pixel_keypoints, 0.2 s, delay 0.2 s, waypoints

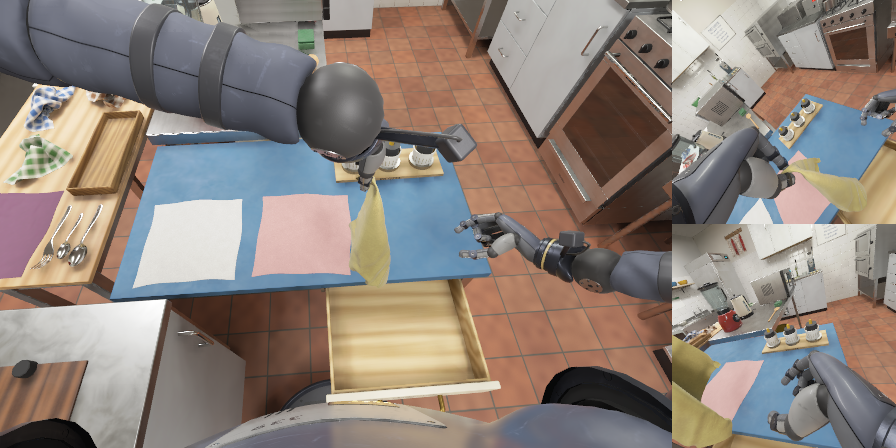R 265 35 662, -82 28 50, 4 -85 53, 25, tips 15 19 124, 15 75 125, 6 44 74, -10 40 66, -22 40 59. L 45 -68 477, 0 54 84, -26 82 -52, 0, tips 15 -39 125, 17 -52 126, 6 -45 63, -10 -43 56, -22 -41 51. Base. Head -5 58. Camera 1610, 0 -53 -85

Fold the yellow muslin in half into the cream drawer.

R693509506628541496626509501t500499500i500500499m500500500r500501500l500500500 L537332502526440499530422504t501488496i502512495m500500500r500500500l500500500 B499500500 E502498
